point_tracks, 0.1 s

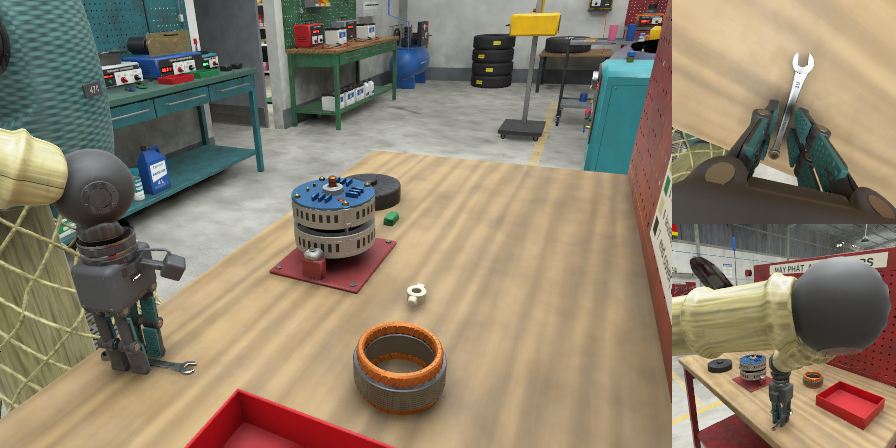R -264 169 621, 4 91 42, -24 41 -88, 23. Camera 424, -4 -90 -42
0: (114.9, 272.2, 0.571)
1: (145.7, 340.1, 0.640)
2: (125.7, 361.3, 0.603)

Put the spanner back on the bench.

0: (113.6, 261.4, 0.567)
1: (145.4, 331.2, 0.636)
2: (124.7, 352.1, 0.598)
